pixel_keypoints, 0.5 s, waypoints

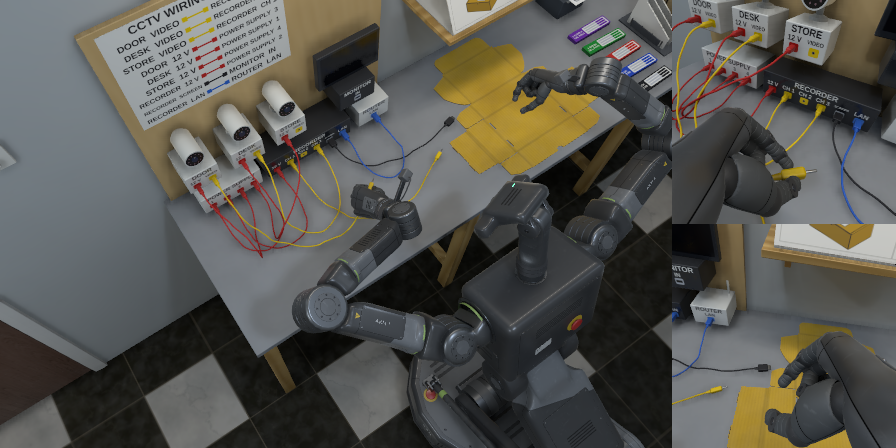R 478 -313 1475, -42 55 73, -35 -83 43, 14, tips 15 26 125, 15 67 125, 6 43 74, -10 40 66, -21 39 60. L 90 -94 1519, 15 -27 95, 98 19 -10, 1, tips 16 -35 124, 16 -58 125, 6 -45 62, -10 -43 56, -22 -41 51. Base. Camera 2246, -3 -45 -89

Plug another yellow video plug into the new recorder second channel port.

R714267500685326500679311500t500499500i500499500m500500500r500500500l500500500 L524457509519441509515442507t501491498i502509497m500500501r500500500l500500500 B500500500
